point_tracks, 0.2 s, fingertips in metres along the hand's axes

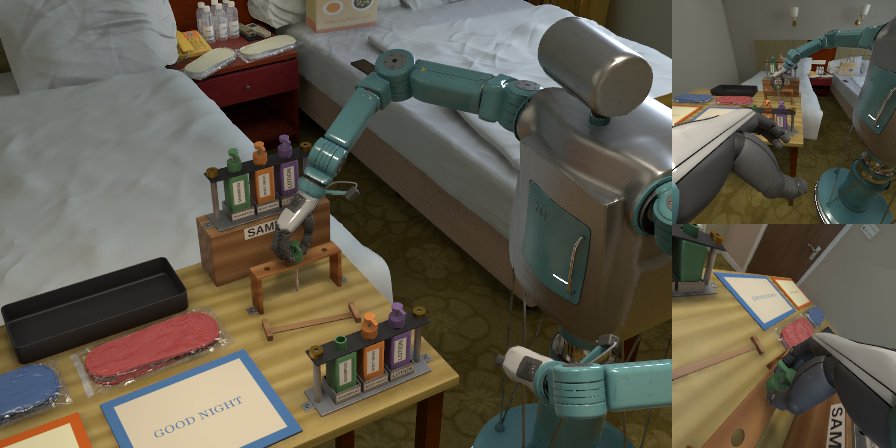R -88 63 1859, 1 82 57, -78 36 -51, 24, tips 15 28 124, 24 66 125, 6 67 125. L 324 241 1358, 39 34 86, 81 32 -49, 58, tips 15 -10 124, 24 -83 125, 7 -83 125. Base. Camera 1220, -1 -83 -56
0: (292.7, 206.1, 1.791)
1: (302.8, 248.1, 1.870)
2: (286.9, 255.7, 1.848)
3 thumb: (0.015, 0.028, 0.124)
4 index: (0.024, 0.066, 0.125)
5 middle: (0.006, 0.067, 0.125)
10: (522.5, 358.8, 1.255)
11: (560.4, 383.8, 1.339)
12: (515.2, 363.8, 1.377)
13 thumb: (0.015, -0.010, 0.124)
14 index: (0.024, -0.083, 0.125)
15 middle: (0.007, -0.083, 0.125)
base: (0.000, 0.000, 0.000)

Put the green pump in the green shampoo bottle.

0: (292.7, 206.1, 1.791)
1: (300.1, 249.4, 1.867)
2: (289.7, 254.4, 1.852)
3 thumb: (0.016, 0.044, 0.119)
4 index: (0.022, 0.056, 0.123)
5 middle: (0.006, 0.058, 0.122)
10: (522.5, 358.8, 1.255)
11: (560.5, 383.9, 1.339)
12: (515.1, 363.7, 1.377)
14 index: (0.024, -0.084, 0.125)
15 middle: (0.007, -0.084, 0.126)
